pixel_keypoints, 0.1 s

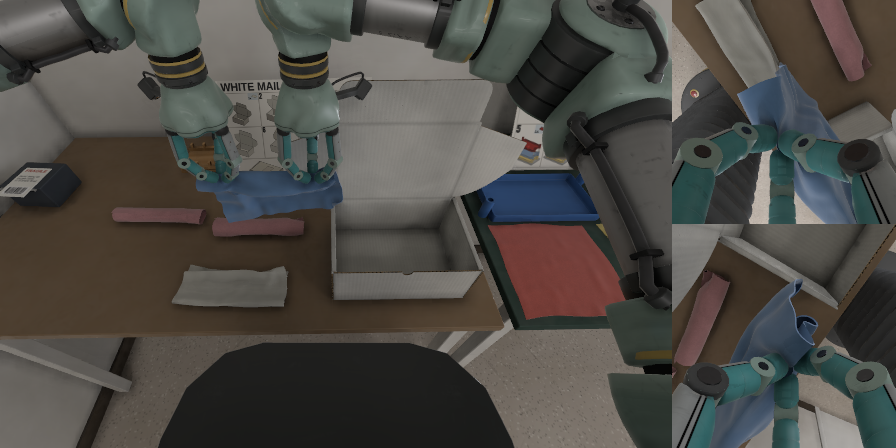R -39 -87 483, 0 64 77, 0 77 -64, 5, tips 0 -5 145, 11 8 147, -10 8 147. L -189 -86 481, 0 64 77, 0 -77 64, 4, tips 0 5 145, 10 -8 147, -10 -8 147. Base. Head 0 50. Camera 624, 0 -64 -77

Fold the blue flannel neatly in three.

R498314498499414495498425502t500505498i499497499m501498499 L386316500408415497406426503t500497498i500503500m501502499 B500500500
